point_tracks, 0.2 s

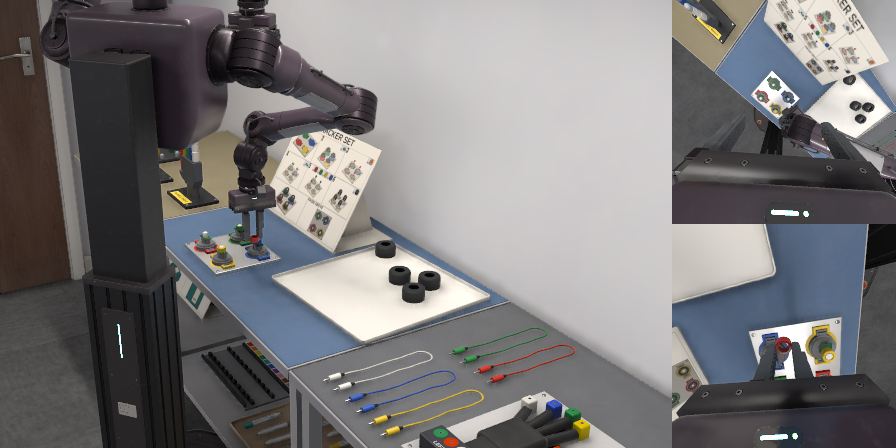R -211 26 2239, 0 92 38, -90 16 -41, 22. L -207 -407 2202, 0 92 38, 94 13 -31, 110. Base. Camera 971, 0 -92 -38
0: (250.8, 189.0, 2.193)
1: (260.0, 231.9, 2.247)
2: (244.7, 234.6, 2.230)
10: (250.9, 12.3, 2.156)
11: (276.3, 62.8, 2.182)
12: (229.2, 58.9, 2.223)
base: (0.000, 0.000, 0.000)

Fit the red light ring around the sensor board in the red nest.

0: (234.2, 185.1, 2.219)
1: (239.5, 227.9, 2.270)
2: (232.7, 229.6, 2.260)
10: (250.9, 12.3, 2.156)
11: (276.3, 62.8, 2.181)
12: (229.2, 58.9, 2.222)
base: (0.000, 0.000, -0.001)
